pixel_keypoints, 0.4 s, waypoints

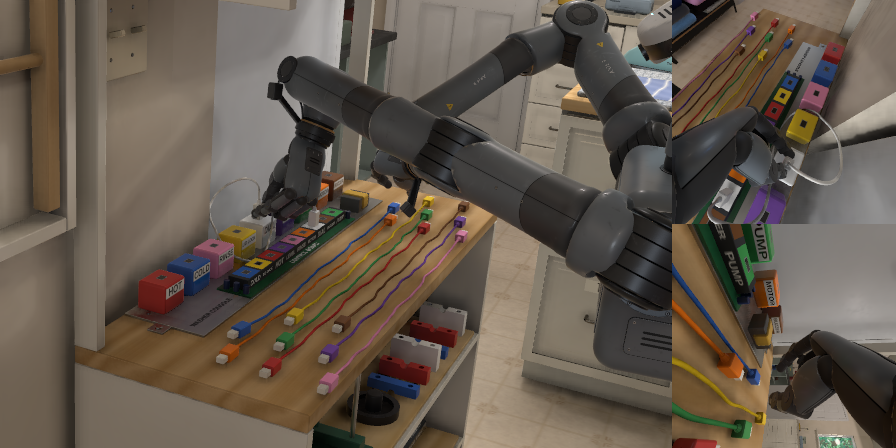R 117 -71 1832, 24 37 90, -78 -48 40, 18, tips 17 23 124, 26 70 125, 6 44 75, -13 40 67. L -120 -22 1614, -67 58 47, -26 -77 58, 0, tips 3 -35 122, 24 -51 124, 6 -44 66, -13 -42 59. Base. Camera 607, 8 -94 -34

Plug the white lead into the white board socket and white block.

R546403499566453499549438499t500500500i501500500m500500499r500500500 L478403494428455500433487491t518517501i502473500m500500509r500502507 B500500500
